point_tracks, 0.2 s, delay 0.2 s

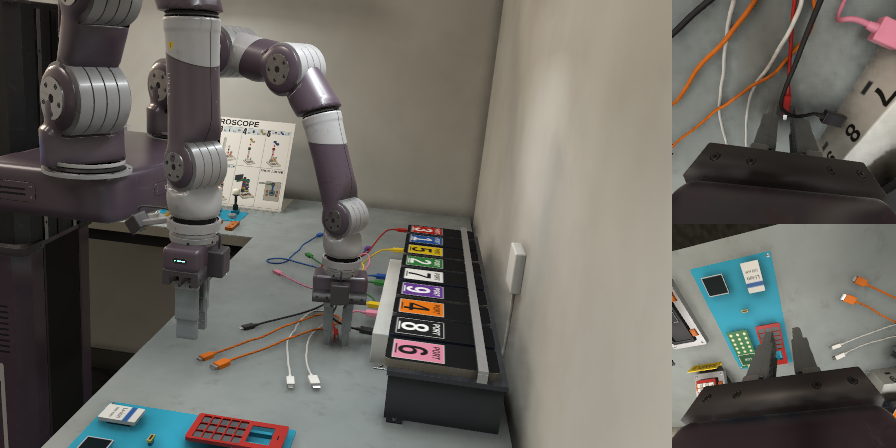R -198 138 900, -8 96 27, 15 -25 96, 25. L 0 203 1188, -7 96 26, 100 7 0, 21. Base. Camera 523, 8 -96 -26
0: (192.9, 240.1, 0.868)
1: (184.9, 330.1, 0.879)
2: (196.7, 317.1, 0.922)
10: (339.9, 272.8, 1.157)
11: (346.4, 336.1, 1.188)
12: (323.8, 334.5, 1.188)
base: (0.000, 0.000, 0.000)

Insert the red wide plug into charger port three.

0: (193.1, 240.0, 0.868)
1: (185.2, 330.1, 0.879)
2: (196.9, 317.1, 0.922)
10: (340.1, 272.7, 1.157)
11: (340.8, 335.6, 1.188)
12: (329.8, 334.8, 1.188)
